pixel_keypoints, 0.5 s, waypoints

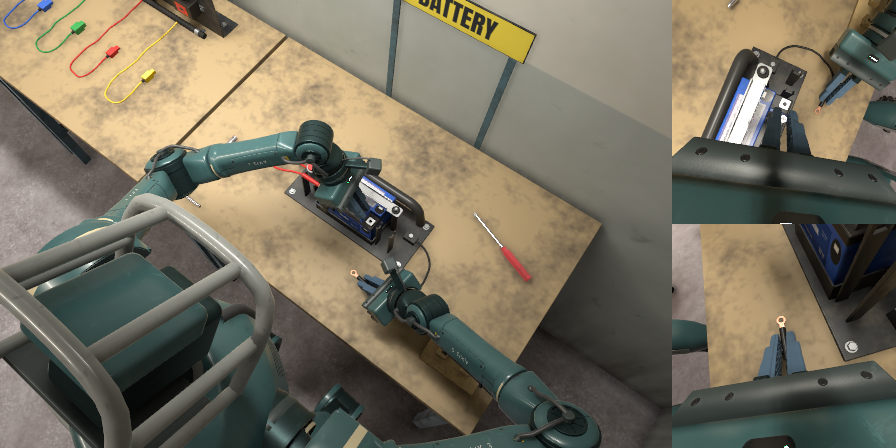R 65 127 1097, -48 -17 86, 70 -66 26, 9. L 52 -30 1041, 43 54 73, -46 82 -34, 9. Base. Camera 1861, -4 -39 -92

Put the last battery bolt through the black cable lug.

R579566437538552442544542441 L499423500522483501526471498 B500500500
